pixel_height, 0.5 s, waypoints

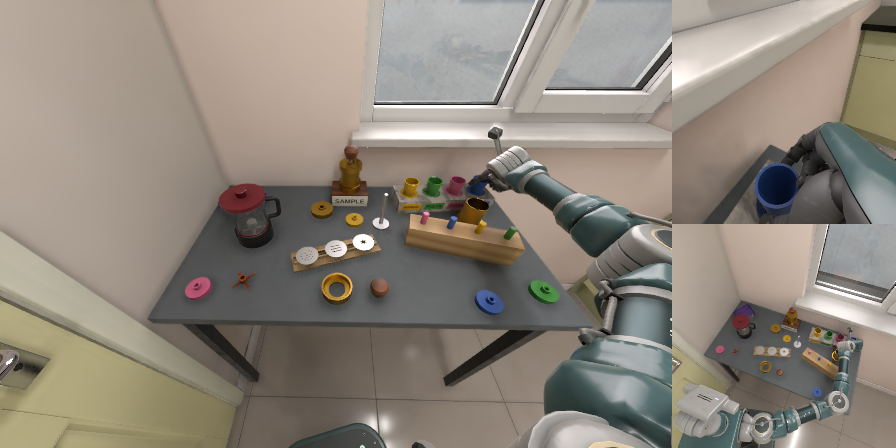R 490 427 644, -15 79 60, 97 1 24, 34, tips 15 12 125, 15 79 126, 7 44 72, -10 41 64, -21 39 58. Base. Head -13 44. Camera 517, 0 70 72, 100 0 0

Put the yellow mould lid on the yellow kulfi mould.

R484174126501499500512t500493500i500509500m500500502r500499502l500500501 B500500500
